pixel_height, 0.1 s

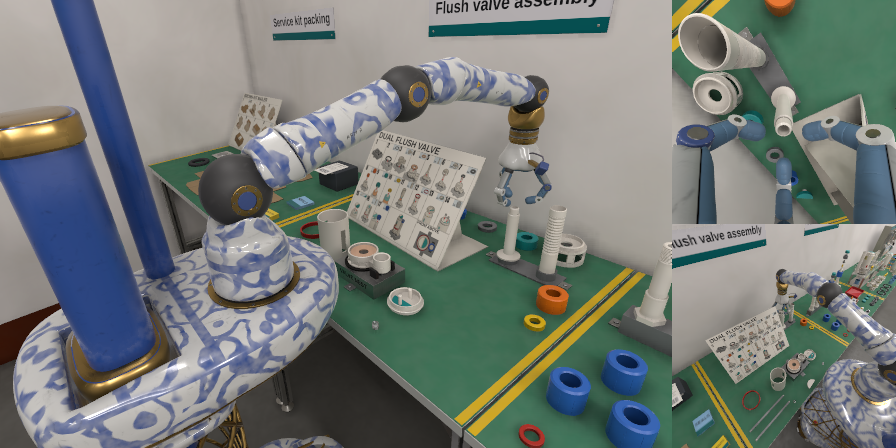R 396 426 892, 0 100 0, -91 -1 42, 44, tips 0 -30 132, 26 15 133, -26 15 133. Base. Camera 593, -4 45 89, 100 8 0

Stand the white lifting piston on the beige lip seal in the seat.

R514202164500500500501t500501501i500500500m499500500 B500500500
